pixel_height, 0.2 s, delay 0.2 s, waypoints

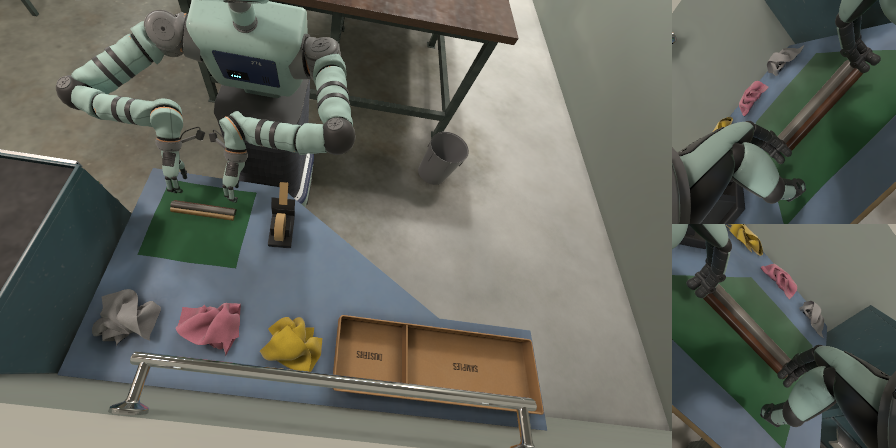R -384 838 520, 0 100 0, -12 0 -99, 36, tips 13 15 105, 18 65 105, 4 62 105. L -222 838 501, 0 100 0, 12 0 99, 32, tips 12 -17 104, 18 -61 106, 3 -62 105. Base. Camera 875, 10 90 43, 99 -11 0

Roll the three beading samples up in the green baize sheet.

R181183033500500500497t500502500i500496500m500499500 L234191032500500500499t500499500i500501500m500500500 B500500500
